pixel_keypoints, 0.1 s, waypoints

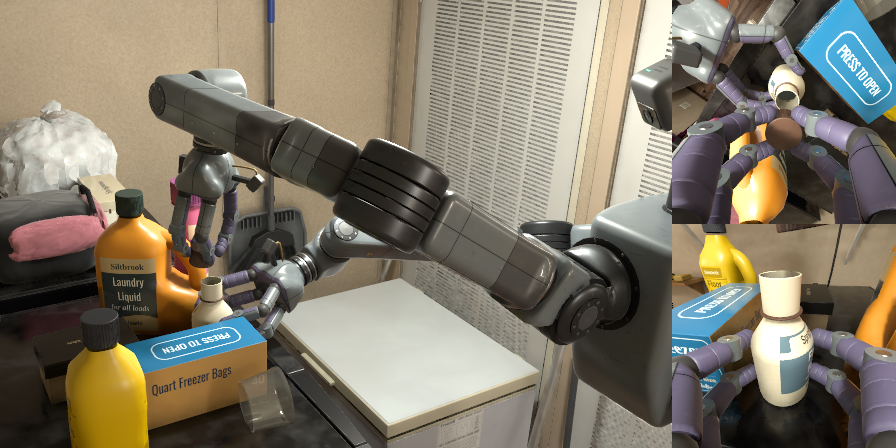R -208 173 1292, -74 45 -50, -65 -30 70, 59, tips 23 -41 175, 22 38 175, -22 37 175, -22 -41 175. L -225 41 1241, -15 90 40, -31 34 -89, 15, tips 22 17 175, 22 -17 175, -22 -18 175, -22 17 175. Camera 2014, 3 -93 -37

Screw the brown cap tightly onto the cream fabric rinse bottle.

R435594501392656505373635498t499526493i500468489m500461486r500536489 L373438500364539505370533495t500499500i500502499m500502499r500498499
